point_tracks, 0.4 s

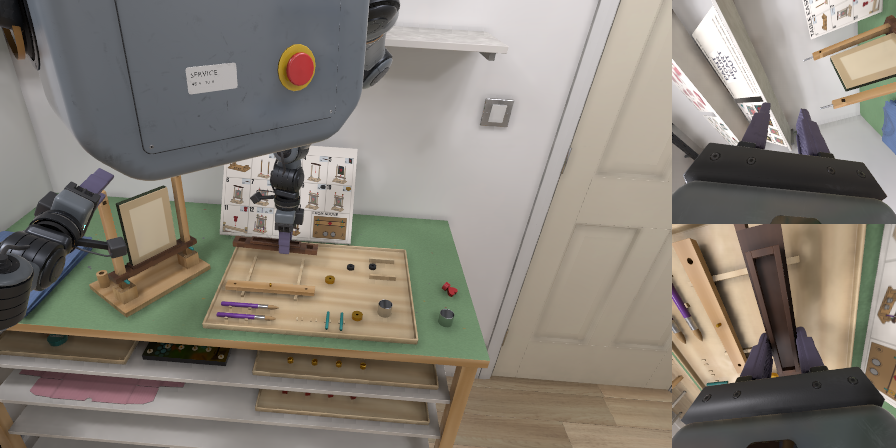R -142 60 1248, -9 87 48, 6 -48 88, 35. L -422 -67 791, 2 -57 82, -56 67 48, 38. Base. Camera 1593, 5 -85 -52
0: (285.9, 206.3, 1.190)
1: (282.9, 249.5, 1.224)
2: (286.0, 239.2, 1.272)
10: (62.4, 224.2, 0.692)
11: (93.1, 197.2, 0.805)
12: (102.9, 173.7, 0.776)
base: (0.000, 0.000, 0.000)

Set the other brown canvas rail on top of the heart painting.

0: (281.4, 195.0, 1.156)
1: (269.1, 238.2, 1.177)
2: (270.5, 236.0, 1.197)
10: (41.5, 230.7, 0.719)
11: (93.2, 212.1, 0.840)
12: (103.0, 184.5, 0.795)
